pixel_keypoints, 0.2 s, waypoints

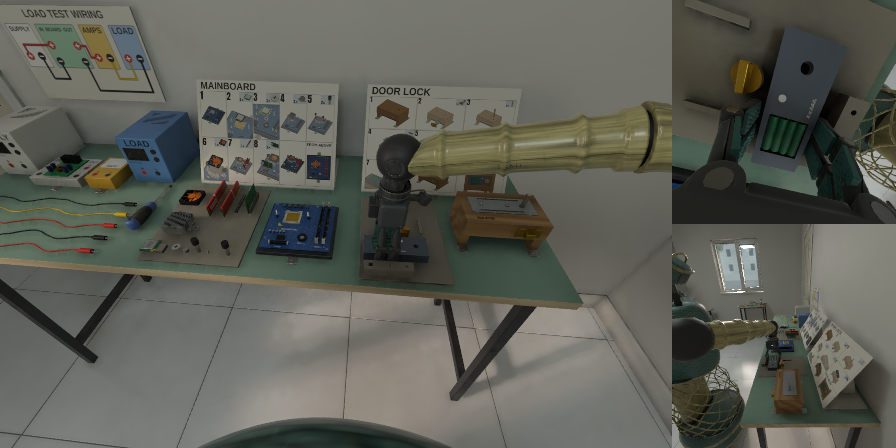R 117 48 705, 0 74 67, -8 67 -74, 67. Camera 1343, 0 -74 -68

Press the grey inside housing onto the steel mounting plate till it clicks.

R555470500547518480549539522
